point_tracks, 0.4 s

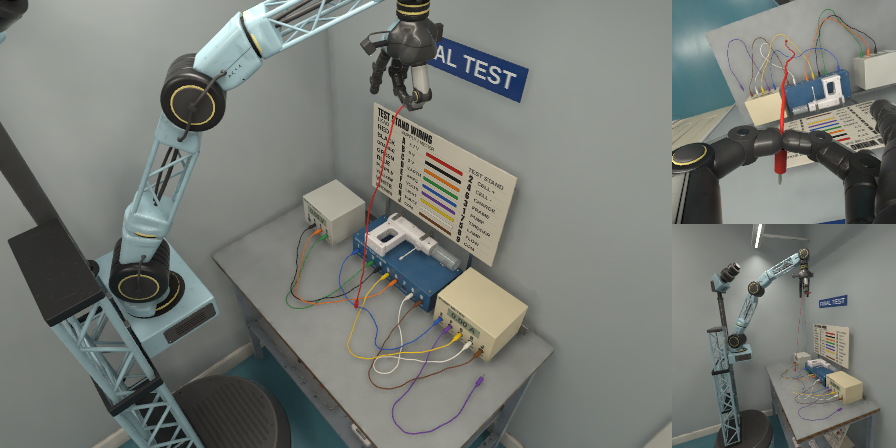R 147 -254 964, 4 72 69, -34 -64 69, 0, tips 0 -13 158, 30 95 176, 0 7 160, -30 96 176. Camera 1326, -4 -72 -69
0: (409.2, 45.0, 0.881)
1: (407.3, 104.0, 0.957)
2: (403.0, 99.6, 0.970)
3: (0.000, -0.013, 0.158)
4: (0.030, 0.095, 0.176)
5: (0.000, 0.007, 0.160)
6: (-0.030, 0.096, 0.176)

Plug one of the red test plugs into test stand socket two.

0: (409.2, 45.0, 0.881)
1: (407.3, 103.9, 0.957)
2: (403.0, 99.5, 0.970)
3: (0.000, -0.005, 0.153)
4: (0.030, 0.096, 0.176)
5: (0.000, -0.005, 0.152)
